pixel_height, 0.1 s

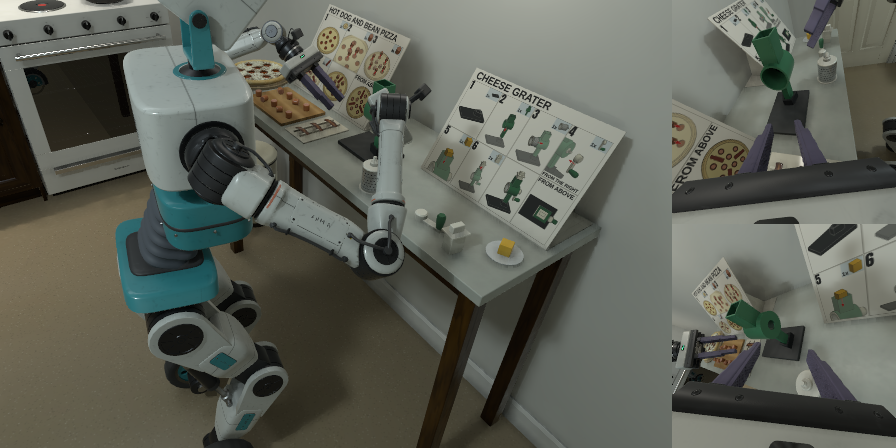R 157 583 1149, 9 59 80, 50 67 -55, 85. L 25 618 1389, 70 59 -40, -59 18 -79, 39. Base. Camera 737, 3 61 79, 100 -5 0

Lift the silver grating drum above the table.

R384133150494493484500 L333100120 B500500500
